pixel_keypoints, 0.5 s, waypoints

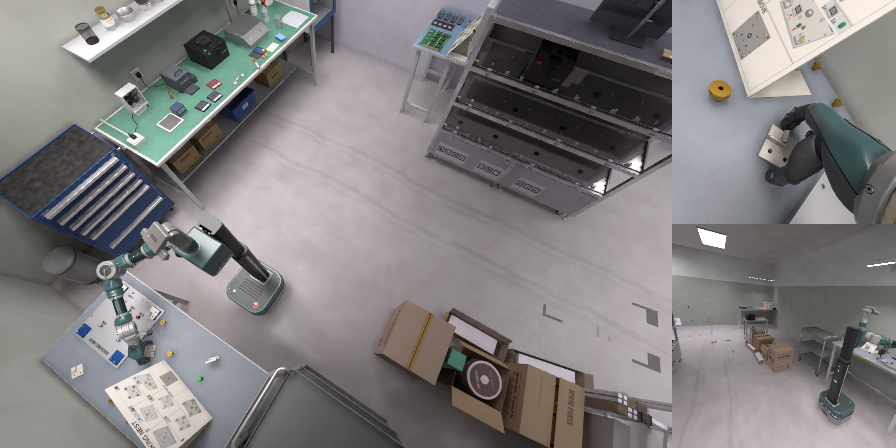R -1056 721 1554, 0 42 91, 6 91 -42, 76, tips 15 1 124, 24 92 126, 7 92 125, -10 40 66, -21 39 59. Base. Camera 2585, 1 -42 -91

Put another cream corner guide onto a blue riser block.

R300689500315677498312699503t500510500i500492500m500492500r500500499l500500500 B500500500
